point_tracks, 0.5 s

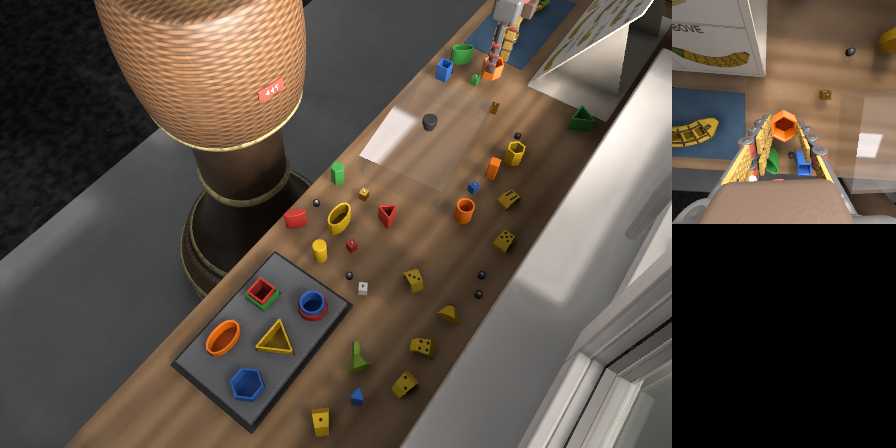R 356 -371 1211, 2 52 85, -51 74 -44, 39. Base. Camera 1684, -2 -52 -85
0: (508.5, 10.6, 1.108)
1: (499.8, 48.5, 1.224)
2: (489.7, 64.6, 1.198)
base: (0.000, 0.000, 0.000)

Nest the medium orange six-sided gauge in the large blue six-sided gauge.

0: (498.8, 5.4, 1.024)
1: (486.8, 52.2, 1.131)
2: (482.5, 58.0, 1.122)
